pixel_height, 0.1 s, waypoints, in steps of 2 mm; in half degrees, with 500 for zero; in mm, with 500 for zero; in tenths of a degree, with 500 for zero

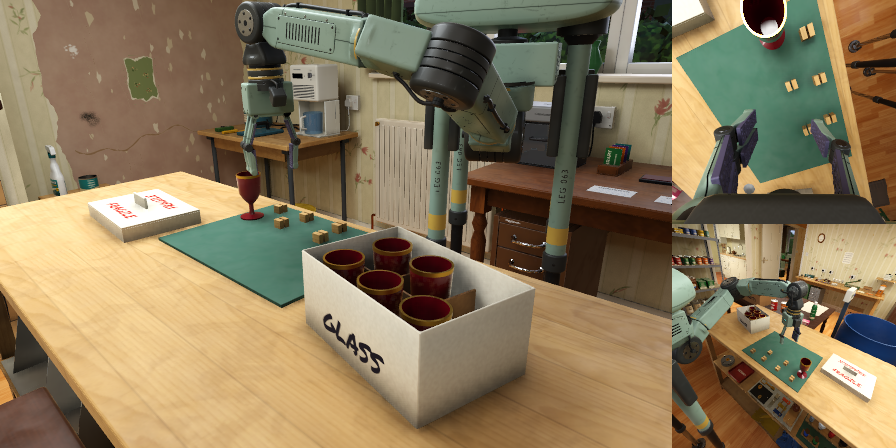R -126 196 903, 1 100 0, 93 -1 38, 69. Base. Camera 1208, -1 34 94, 100 3 0

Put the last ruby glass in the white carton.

R252157502500530501500 B500500500
